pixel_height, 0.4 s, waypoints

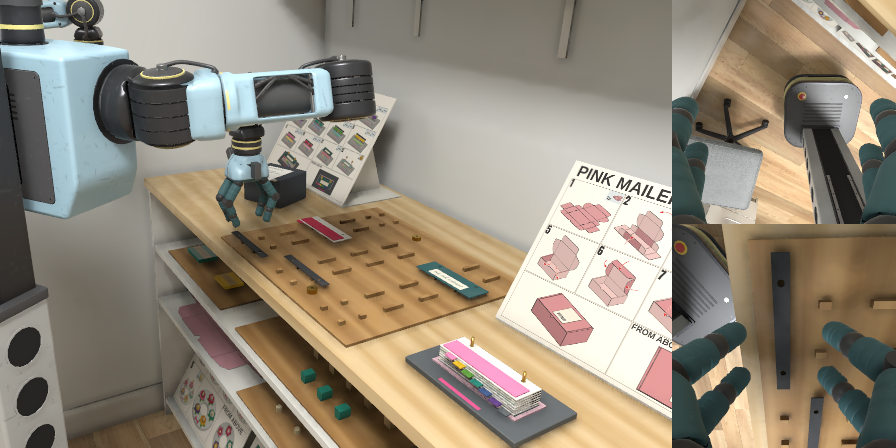R -165 463 1223, 0 100 -1, 85 0 53, 50, tips 19 -33 131, 19 34 131, -19 33 131, -19 -34 131. L -517 301 1378, 0 100 0, 92 0 -39, 112, tips 19 66 131, 19 -66 131, -19 -66 131, -19 66 131. Base. Camera 538, 1 36 93, 100 -4 0

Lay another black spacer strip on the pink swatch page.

R247225053500500500465t500519497i500475495m500474495r500525495 L095115237500500500500 B500500500
